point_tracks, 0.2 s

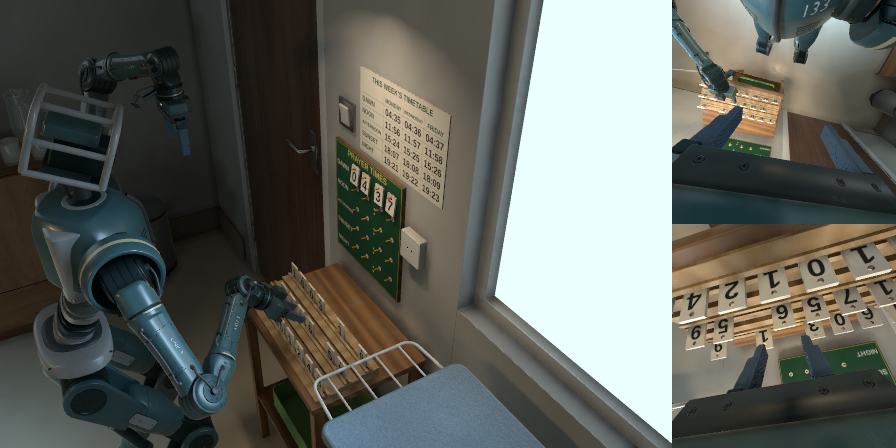R -111 245 1670, 64 39 66, -47 -48 74, 48. L -403 -210 1537, 2 83 55, -50 -47 73, 110. Camera 1930, -2 -83 -55
0: (263.9, 298.2, 1.590)
1: (300.3, 318.8, 1.644)
2: (289.9, 304.4, 1.695)
10: (169.0, 96.0, 1.471)
11: (169.3, 131.7, 1.584)
12: (185.2, 150.5, 1.490)

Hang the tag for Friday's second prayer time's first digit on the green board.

0: (256.2, 309.8, 1.600)
1: (292.6, 330.0, 1.654)
2: (282.4, 315.4, 1.704)
10: (168.9, 96.0, 1.470)
11: (169.3, 131.6, 1.584)
12: (185.2, 150.5, 1.489)
